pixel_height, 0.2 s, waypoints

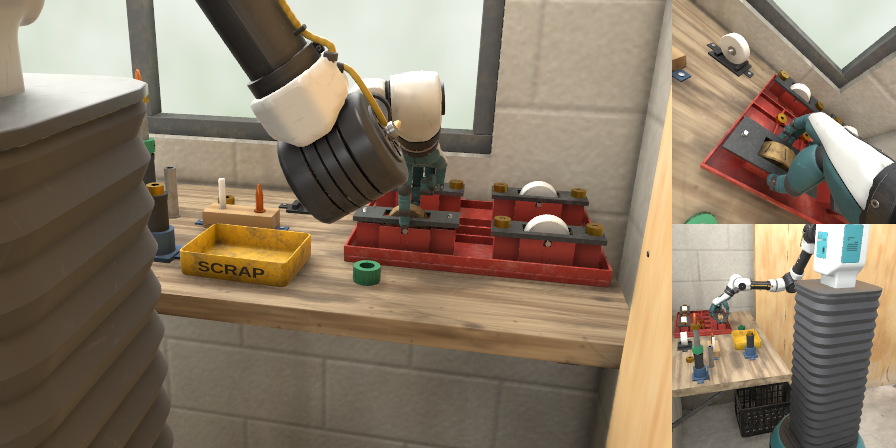R 119 331 990, 0 100 0, 22 0 98, 53, tips 15 12 124, 24 79 125, 7 80 125, -10 40 62, -21 39 56. Base. Camera 406, 0 34 94, 100 -1 0

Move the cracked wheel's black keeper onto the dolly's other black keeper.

R408200093500500500485t501523496i499487498m500488497r500500497l501501498 B500500500
